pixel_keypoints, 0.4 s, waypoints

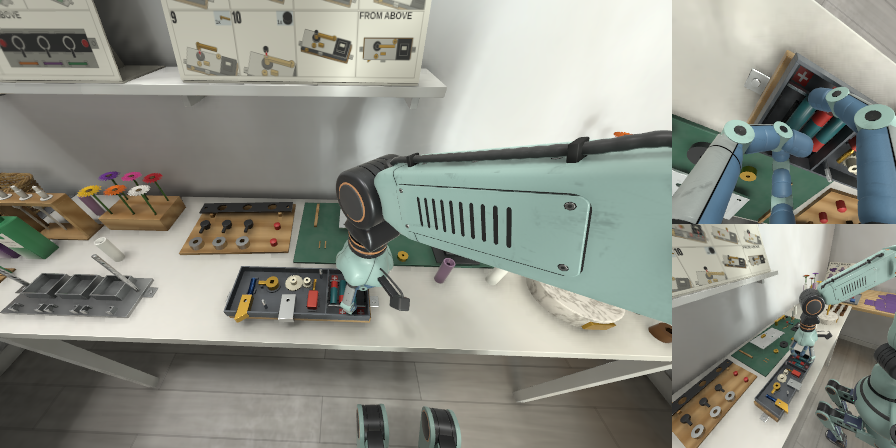R 48 133 453, 0 69 73, -100 -2 2, 41, tips 0 17 121, 30 15 148, -31 14 149. Base. Head 3 45. Camera 468, 0 -70 -71

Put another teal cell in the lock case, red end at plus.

R528545502540597500507596501t500501497i511506500m489506500 B500500500
